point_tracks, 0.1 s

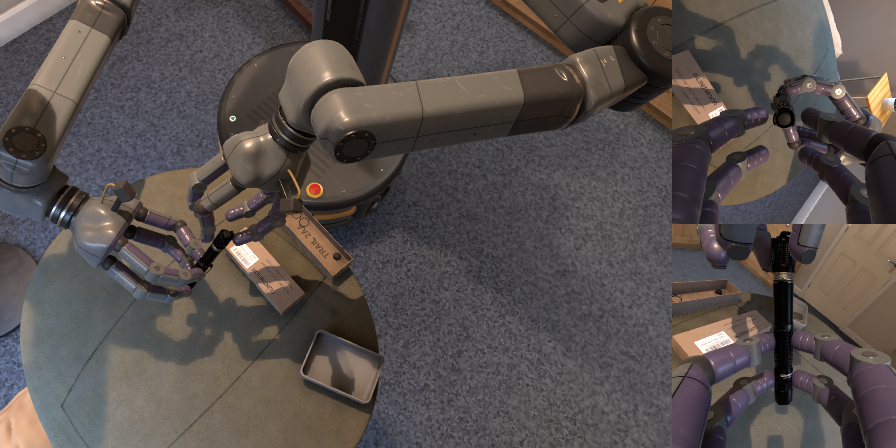R -220 75 809, 81 51 28, -11 60 -79, 11, tips 22 -15 175, 22 15 175, -22 16 175, -22 -18 175. L -163 -2 765, -58 60 55, -74 -10 -66, 31, tips 22 25 176, 22 -25 176, -22 -25 176, -22 25 176. Camera 894, 10 -38 -92
0: (116.4, 232.5, 0.776)
1: (193.2, 265.7, 0.822)
2: (186.4, 279.8, 0.797)
3: (0.022, -0.015, 0.175)
4: (0.022, 0.015, 0.175)
5: (-0.022, 0.016, 0.175)
6: (-0.022, -0.018, 0.175)
10: (263.1, 166.1, 0.698)
11: (204.9, 219.5, 0.748)
12: (236.5, 223.3, 0.782)
13: (0.022, 0.025, 0.176)
14: (0.022, -0.025, 0.176)
15: (-0.022, -0.025, 0.176)
16: (-0.022, 0.025, 0.176)

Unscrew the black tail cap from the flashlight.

0: (116.4, 232.4, 0.776)
1: (192.0, 268.1, 0.817)
2: (187.7, 277.1, 0.801)
3: (0.022, 0.010, 0.163)
4: (0.023, -0.020, 0.156)
5: (-0.021, -0.022, 0.153)
6: (-0.021, 0.017, 0.157)
10: (268.7, 168.3, 0.703)
11: (210.0, 215.9, 0.758)
12: (242.3, 230.3, 0.780)
15: (-0.022, -0.025, 0.175)
